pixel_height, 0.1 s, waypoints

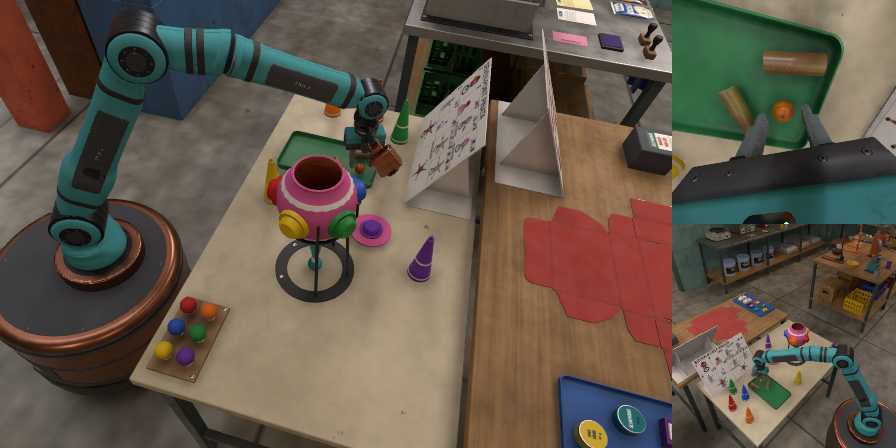R 125 887 975, 0 100 1, 99 0 16, 46. Base. Camera 928, 4 77 64, 100 -6 0

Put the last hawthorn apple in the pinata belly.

R360166025499500500500 B500500500
